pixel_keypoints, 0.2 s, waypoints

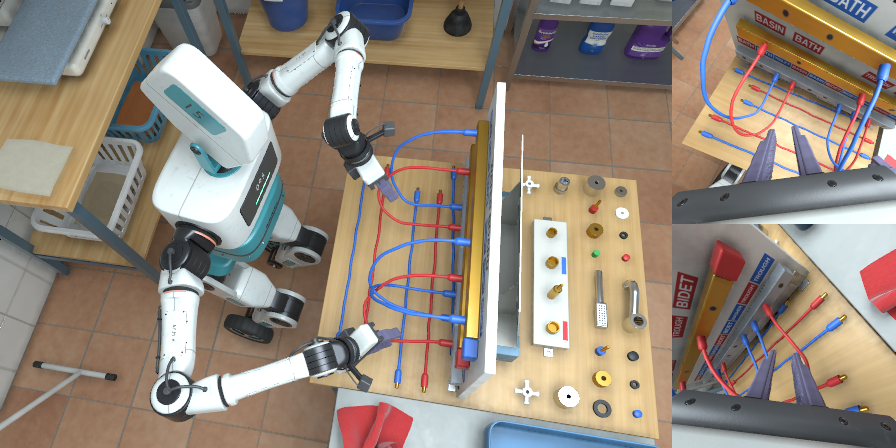R 133 277 1239, 64 0 77, -57 68 47, 28. L 130 -81 1248, 46 43 78, 35 71 -61, 28. Base. Camera 2159, -8 -43 -90

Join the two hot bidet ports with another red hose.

R521682504554664509540678508 L527398539547446540537430539 B500500500
